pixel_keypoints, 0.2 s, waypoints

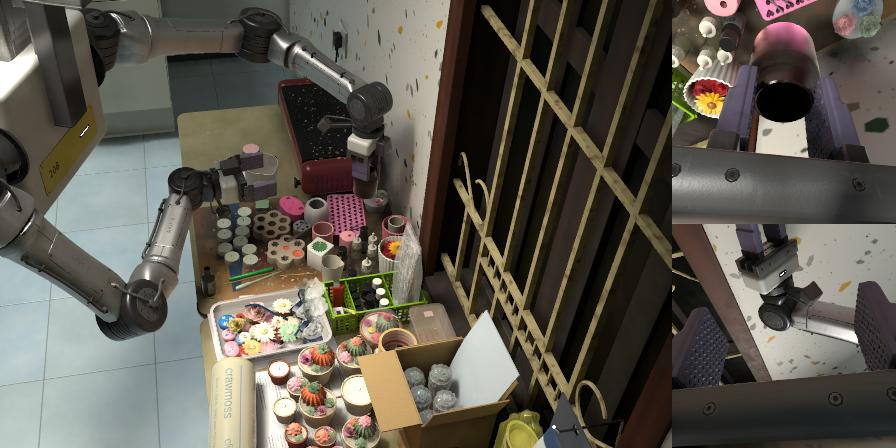R -157 -109 1728, 94 -21 27, -34 -63 70, 94. L 67 -125 1771, -2 74 67, 48 -58 66, 37. Base. Camera 1279, 3 -74 -67

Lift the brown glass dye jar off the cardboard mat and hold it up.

R373441500434449500420403500 L482330478486389477477406481 B500501500
